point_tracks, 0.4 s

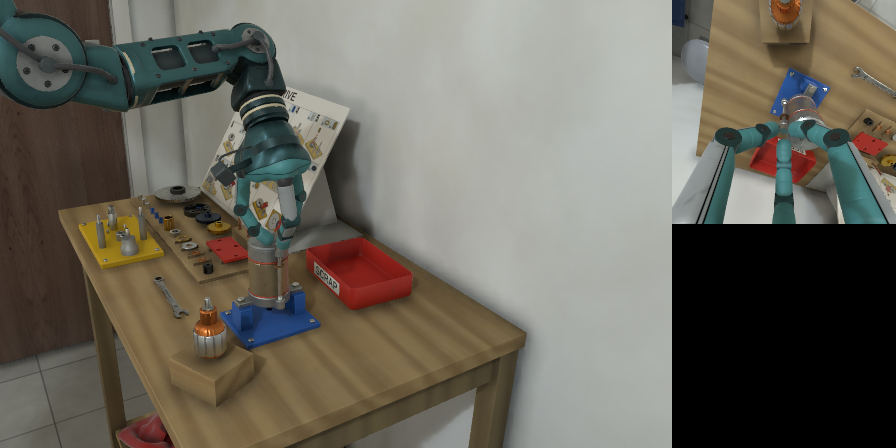R -79 15 821, 3 90 43, -44 -37 82, 14, tips 0 -16 152, 13 7 152, -13 8 152. Base. Camera 494, 2 -92 -39
0: (270.5, 150.7, 0.770)
1: (282.1, 238.7, 0.808)
2: (273.1, 229.2, 0.835)
3: (0.000, -0.016, 0.152)
4: (0.013, 0.007, 0.152)
5: (-0.013, 0.008, 0.152)
base: (0.000, 0.000, 0.000)

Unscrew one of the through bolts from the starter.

0: (272.1, 154.6, 0.773)
1: (275.6, 241.9, 0.812)
2: (280.1, 233.7, 0.835)
3: (0.000, -0.012, 0.152)
4: (0.009, 0.005, 0.152)
5: (-0.009, 0.006, 0.152)
